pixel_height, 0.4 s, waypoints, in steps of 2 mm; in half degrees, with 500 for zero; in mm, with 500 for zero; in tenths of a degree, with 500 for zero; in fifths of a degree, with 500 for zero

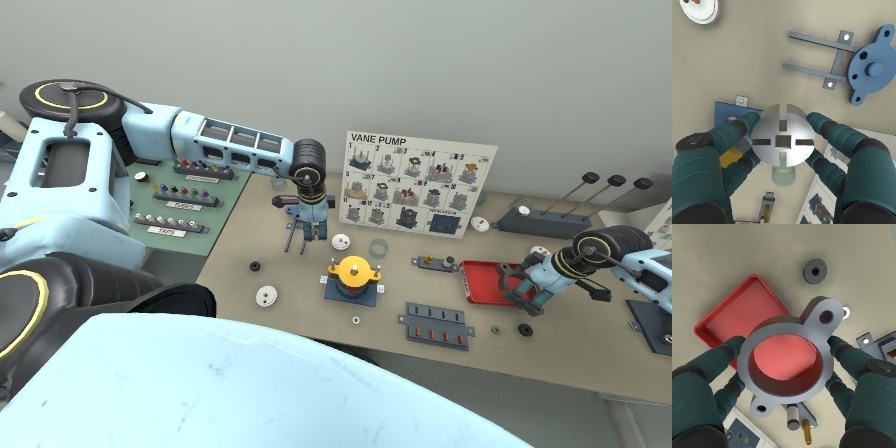R 469 564 177, 0 100 0, -67 0 -75, 70, tips 20 -42 131, 19 45 131, -19 45 131, -19 -42 131. L -51 505 318, 0 100 0, -3 0 100, 41, tips 19 28 130, 19 -30 131, -19 -27 131, -19 26 131. Base. Head 21 57. Camera 1446, 0 84 55, 100 0 0

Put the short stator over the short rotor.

R520285442500500500485t499538489i500441478m500442478r500556478 L315226471500500500485t499467486i502551468m502549469r502452471 B448552501
